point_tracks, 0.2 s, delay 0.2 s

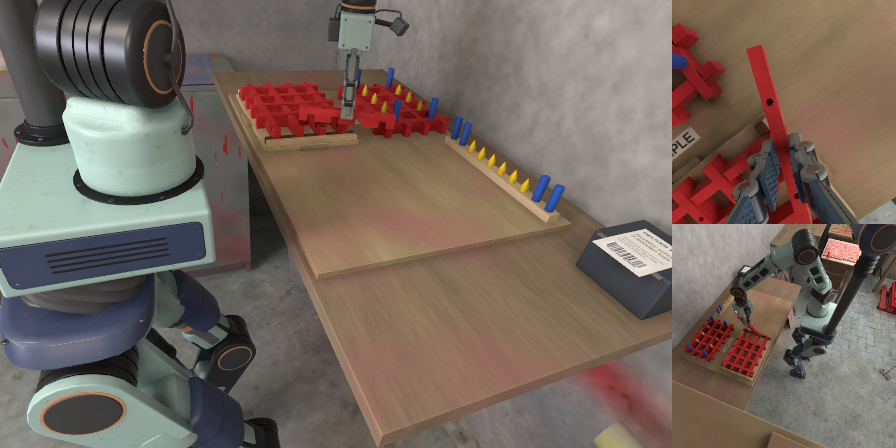R 24 -241 861, -8 80 59, -2 59 -81, 13. Base. Camera 1273, 10 -80 -59
0: (353.1, 45.4, 0.790)
1: (346.7, 103.7, 0.874)
2: (346.7, 109.5, 0.847)
base: (0.000, 0.000, 0.000)

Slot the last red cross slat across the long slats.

0: (323.5, 40.3, 0.793)
1: (318.1, 99.9, 0.871)
2: (320.3, 103.5, 0.856)
